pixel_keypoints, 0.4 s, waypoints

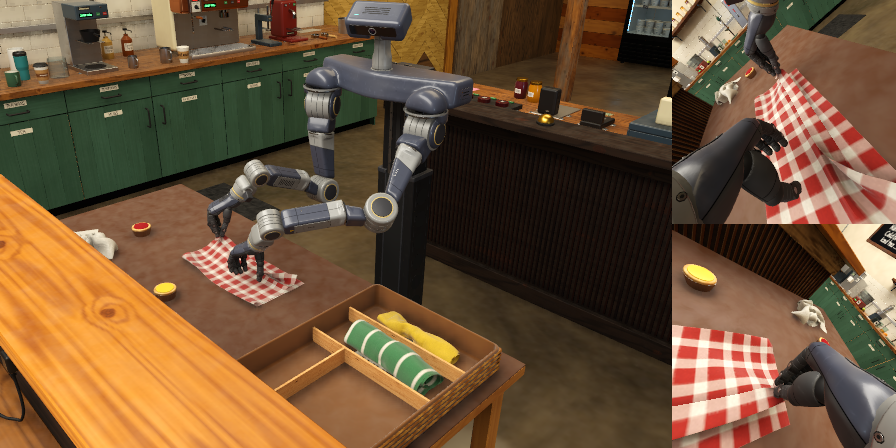R -380 29 1972, -9 90 43, -99 -3 -16, 0, tips 15 39 126, 20 53 126, 4 51 127, -13 47 122, -28 49 109. L -251 145 1790, -2 89 46, 72 33 -61, 55, tips 15 -12 124, 21 -82 125, 4 -82 125, -12 -82 122, -28 -84 109. Base. Camera 964, 0 -90 -44

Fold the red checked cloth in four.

R385460500387510500380510500t502526490i500486494m501490494r500500500l500501500 L413518500422577502408565498t500500500i500500500m500500500r500500500l500500500 B500500500
